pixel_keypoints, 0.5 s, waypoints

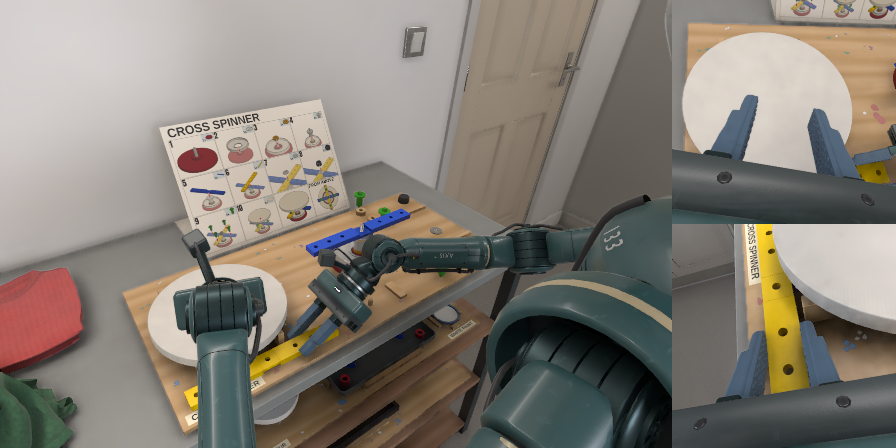R -60 202 721, -69 72 -10, -58 -45 68, 30. L -177 110 644, -26 7 96, 95 -14 27, 47. Base. Camera 588, 3 -84 -54

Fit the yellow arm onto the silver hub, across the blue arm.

R514597467468681480461670453 B500500500
